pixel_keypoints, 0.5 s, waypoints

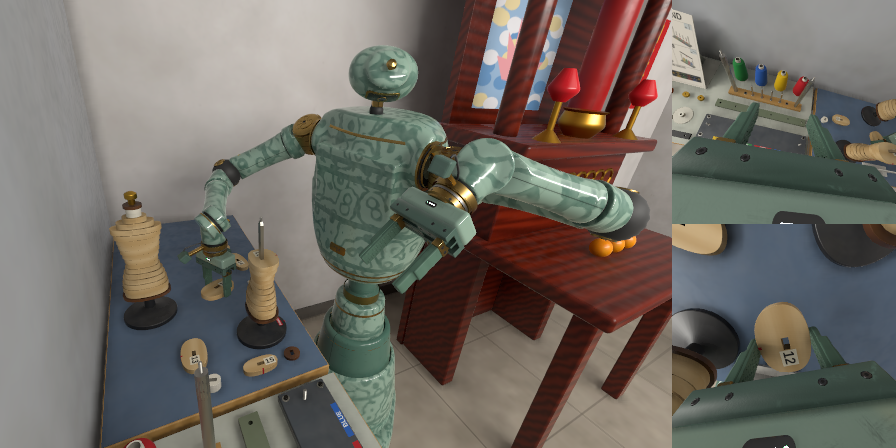R -343 184 988, -8 90 42, -85 -28 44, 66. L 68 61 474, -71 70 -11, -51 -40 76, 67. Base. Camera 1485, 8 -91 -42

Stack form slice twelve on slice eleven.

R378541495393599510369592482 L605475500 B500500500
